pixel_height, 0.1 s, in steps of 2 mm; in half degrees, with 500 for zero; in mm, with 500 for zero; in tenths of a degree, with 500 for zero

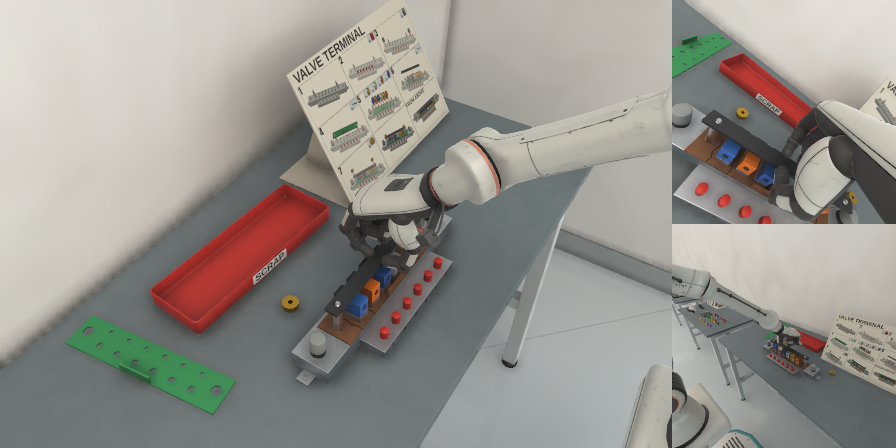R 61 792 736, -3 100 2, -82 -3 57, 6, tips 24 46 155, 25 85 156, 9 61 95, -14 57 86, -30 57 77. Base. Camera 1695, -1 69 72, 100 1 0

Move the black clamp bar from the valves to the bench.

R377257454500500500494t502513494i503486493m500500496r500501496l500501498
